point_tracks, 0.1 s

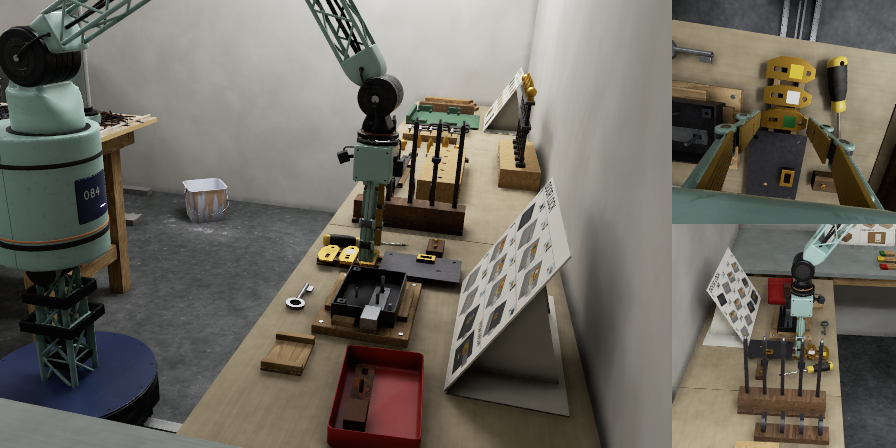R 79 46 1428, -5 93 36, 23 -34 91, 90. Base. Camera 1362, 4 -93 -35
0: (372.9, 193.2, 1.385)
1: (364.9, 252.0, 1.378)
2: (373.6, 234.5, 1.478)
base: (0.000, 0.000, 0.000)

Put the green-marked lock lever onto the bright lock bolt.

0: (372.6, 197.1, 1.388)
1: (364.1, 256.8, 1.375)
2: (373.9, 237.0, 1.487)
